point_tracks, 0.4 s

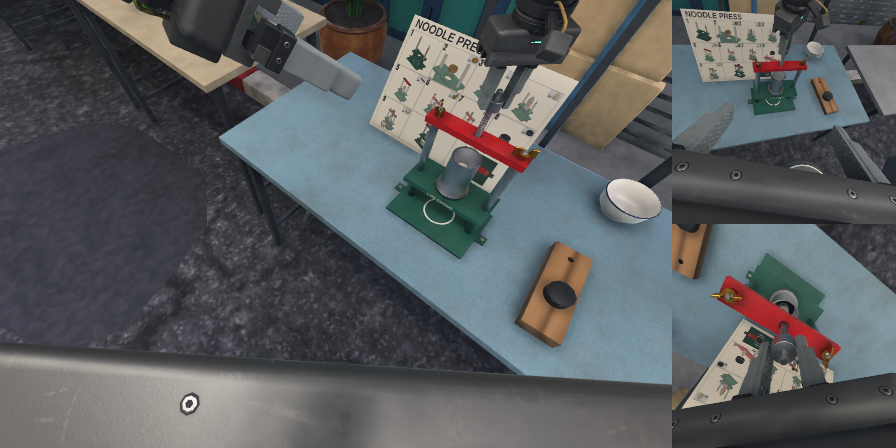R 263 -205 512, 0 52 85, -100 6 -4, 27. L -20 -161 283, 69 5 72, 45 75 -48, 110. Base. Camera 670, 0 -52 -85
0: (534.4, 20.6, 0.410)
1: (508.2, 98.2, 0.513)
2: (480.5, 99.5, 0.512)
10: (172.1, -40.7, 0.196)
11: (346.0, 85.0, 0.252)
12: (285.9, 15.3, 0.314)
base: (0.000, 0.000, 0.000)

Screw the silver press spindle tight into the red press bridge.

0: (535.1, 22.1, 0.410)
1: (513.9, 102.2, 0.509)
2: (476.7, 98.1, 0.515)
10: (172.5, -40.3, 0.195)
11: (346.8, 85.8, 0.251)
12: (286.4, 15.6, 0.313)
